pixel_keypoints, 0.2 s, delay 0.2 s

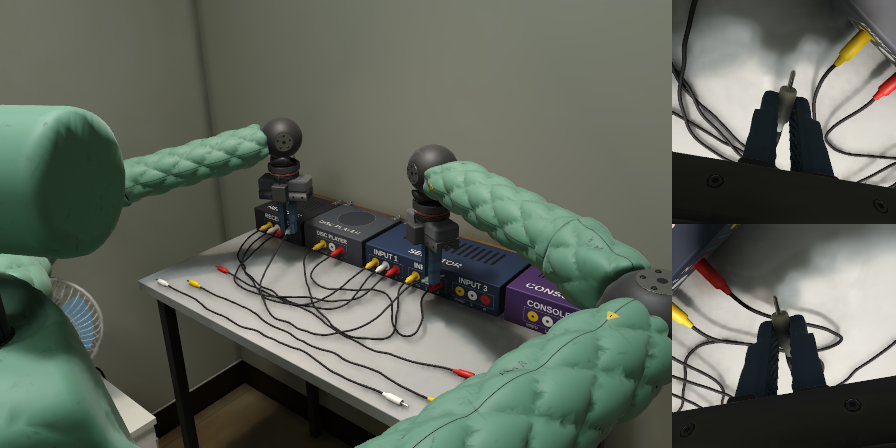R 178 96 1162, 5 92 39, 38 35 -86, 11. L -106 7 1399, 5 92 39, 96 7 -27, 11. Base. Camera 1431, -5 -92 -40

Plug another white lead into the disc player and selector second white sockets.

R578493552574574544582579555 L472449497480525497472522498 B500500500
